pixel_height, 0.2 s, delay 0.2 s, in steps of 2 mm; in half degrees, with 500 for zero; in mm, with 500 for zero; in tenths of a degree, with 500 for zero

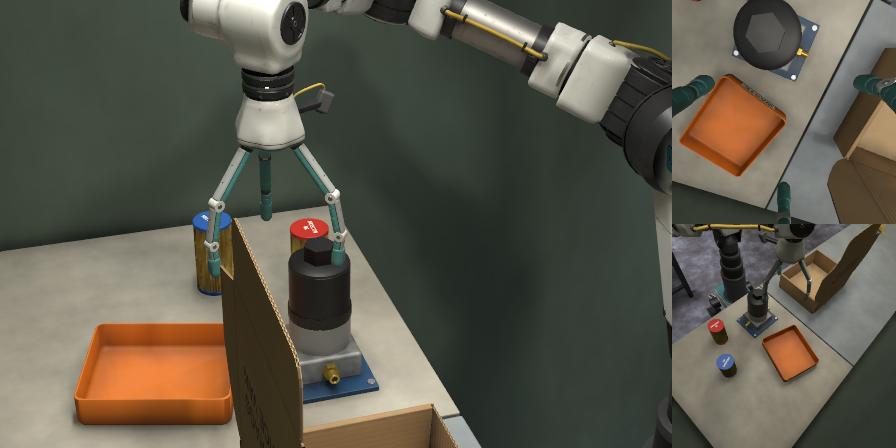R -76 683 1149, 0 100 0, 16 0 -99, 153, tips 0 -83 200, 72 41 200, -72 42 200. Base. Camera 1739, 0 49 87, 100 0 0

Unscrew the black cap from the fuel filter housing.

R314226524500500500469t500515500i486493500m514493500 B500500500
